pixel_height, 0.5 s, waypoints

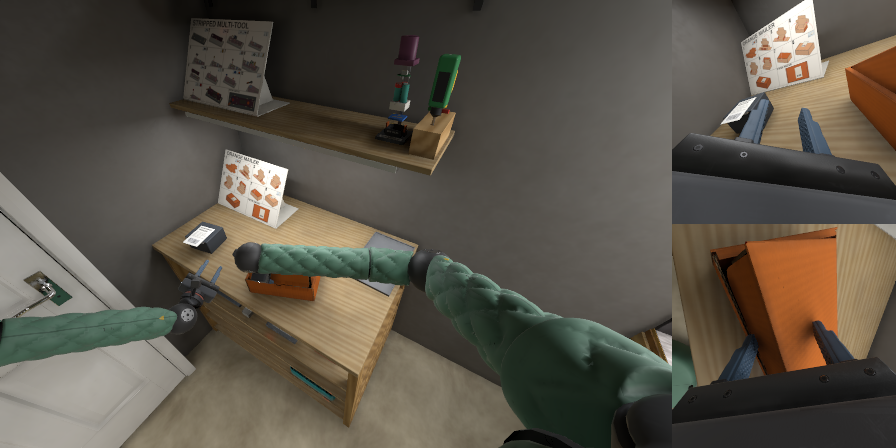R -227 733 575, 8 88 48, 14 -48 87, 73. L -452 731 586, 8 5 100, 79 61 -9, 40. Base. Camera 852, 0 66 75, 100 -1 0

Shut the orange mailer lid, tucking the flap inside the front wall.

R271275103465500506512 L198259111504497543500 B500500500
